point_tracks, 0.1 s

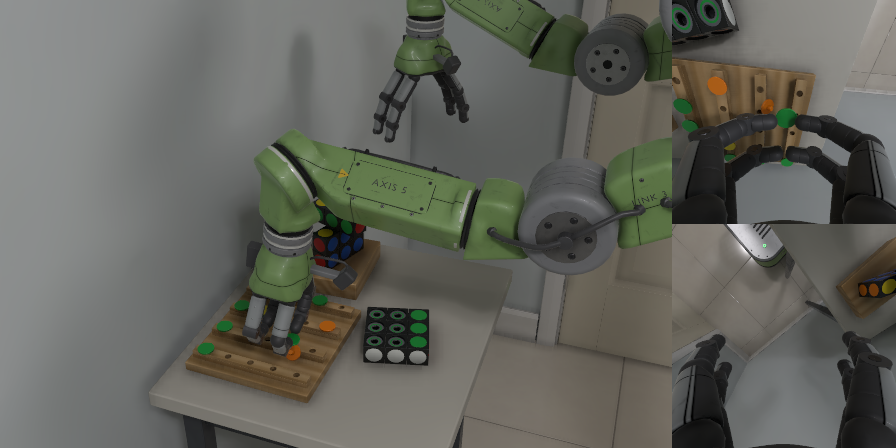R 143 -173 1344, 2 85 52, -87 27 -40, 126, tips 18 -74 147, 18 74 147, -18 74 147, -18 -74 147. L -76 147 1053, -11 83 55, -30 50 -81, 16, tips 19 18 131, 18 -14 131, -18 -8 128, -18 10 128. Base. Camera 1518, -2 -85 -52
0: (423.1, 50.8, 1.282)
1: (455.9, 110.8, 1.374)
2: (383.4, 129.5, 1.315)
3: (0.018, -0.074, 0.147)
4: (0.018, 0.074, 0.147)
5: (-0.018, 0.074, 0.147)
6: (-0.018, -0.074, 0.147)
10: (284.1, 261.9, 0.987)
11: (271.8, 343.8, 1.038)
12: (281.9, 326.9, 1.068)
13: (0.019, 0.018, 0.131)
14: (0.018, -0.014, 0.131)
15: (-0.018, -0.008, 0.128)
16: (-0.018, 0.010, 0.128)
base: (0.000, 0.000, 0.000)

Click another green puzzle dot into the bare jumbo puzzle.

0: (423.3, 50.7, 1.282)
1: (456.1, 110.7, 1.374)
2: (383.6, 129.3, 1.315)
10: (322.5, 254.8, 0.998)
11: (310.7, 332.9, 1.055)
12: (316.2, 322.8, 1.073)
13: (0.019, 0.014, 0.129)
14: (0.018, -0.008, 0.128)
15: (-0.018, -0.009, 0.128)
